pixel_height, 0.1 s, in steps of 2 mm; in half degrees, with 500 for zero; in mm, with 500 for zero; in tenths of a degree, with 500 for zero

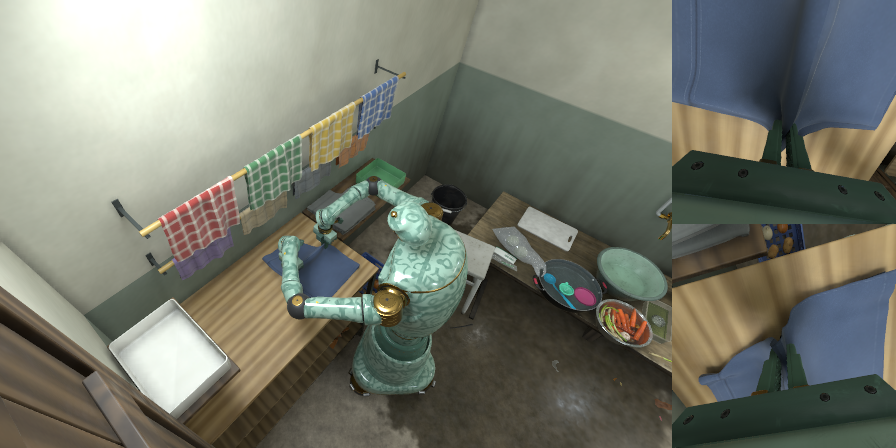R 1 1395 1047, 0 100 0, 75 0 -67, 9. L -144 1394 885, 1 100 0, 75 -1 -66, 8. Base. Camera 2275, 3 76 65, 100 -4 0

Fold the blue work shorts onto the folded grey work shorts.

R324244441499500499496 L291271442500500500498 B500500500
